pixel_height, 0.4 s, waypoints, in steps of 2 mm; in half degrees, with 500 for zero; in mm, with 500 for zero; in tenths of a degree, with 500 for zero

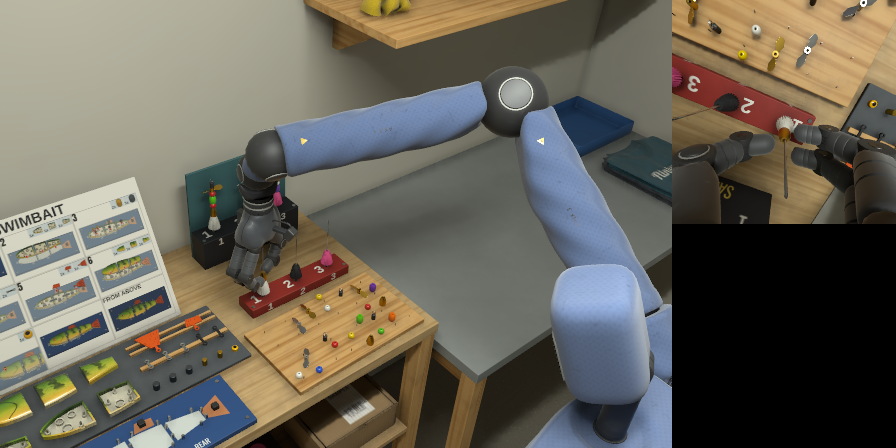R -111 986 1152, 0 100 0, -52 0 -85, 20, tips 0 -22 159, 15 20 160, -15 19 160. Base. Camera 1937, 3 59 81, 100 -5 0

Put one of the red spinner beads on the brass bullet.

R260264493500500500499t500500500i500500500m500500500 B500500500
